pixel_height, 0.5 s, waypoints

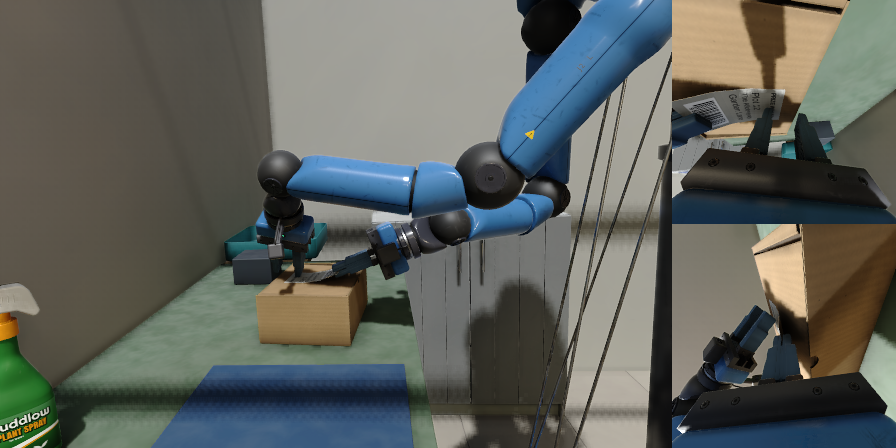R -6 225 849, -94 33 0, 33 94 -7, 0. L -105 220 874, -6 83 56, -96 -21 20, 33. Base. Camera 329, -1 16 99, 100 6 0

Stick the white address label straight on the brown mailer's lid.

R339267105500500500514 L288268102500501500499 B500500500
